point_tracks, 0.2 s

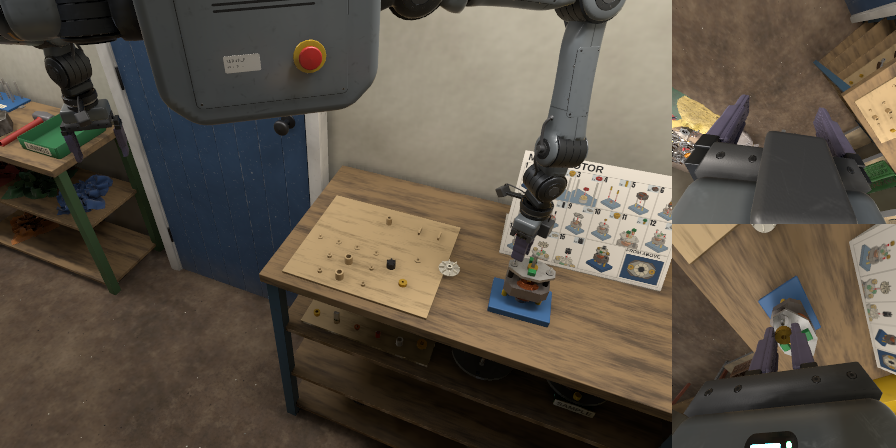R 445 67 1155, 1 76 65, 66 -50 56, 22. L -555 -170 1139, 1 75 66, 98 -15 16, 94. Base. Camera 995, -1 -75 -66
0: (532.9, 212.3, 1.077)
1: (516.1, 255.4, 1.143)
2: (523.9, 246.2, 1.167)
10: (82.9, 105.0, 1.060)
11: (126.1, 148.3, 1.148)
12: (75.5, 154.5, 1.130)
base: (0.000, 0.000, 0.000)

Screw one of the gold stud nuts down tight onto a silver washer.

0: (532.3, 212.8, 1.078)
1: (516.9, 255.0, 1.147)
2: (522.2, 247.5, 1.166)
10: (82.8, 104.9, 1.061)
11: (126.0, 148.1, 1.148)
12: (75.5, 154.4, 1.130)
